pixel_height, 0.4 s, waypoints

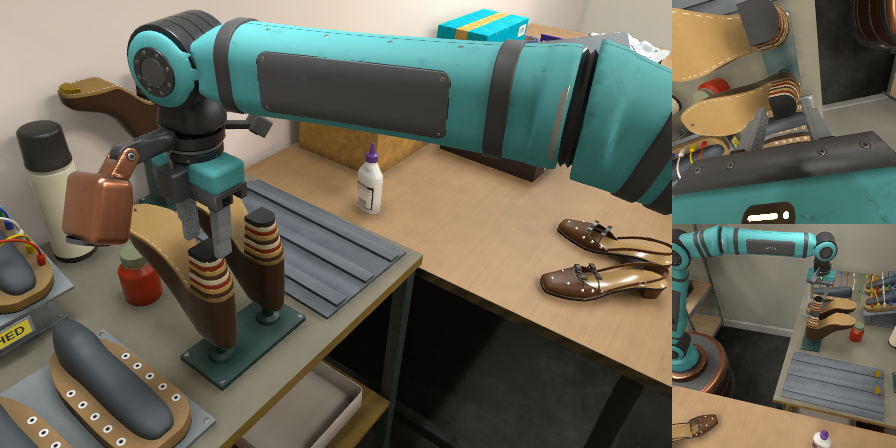R -149 399 536, 0 100 0, 79 0 -62, 48. Base. Camera 622, 2 57 82, 100 -3 0

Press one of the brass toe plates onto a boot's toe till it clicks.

R203167284500500500483 B500500500
